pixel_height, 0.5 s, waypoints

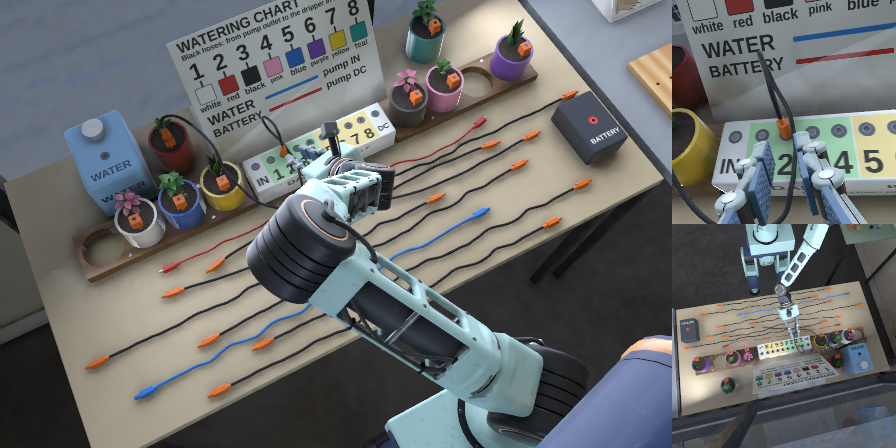R -79 1068 610, -47 67 58, 77 0 64, 21. Base. Camera 1200, -1 92 40, 100 1 0

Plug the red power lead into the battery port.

R353158187467456461503 B500500500
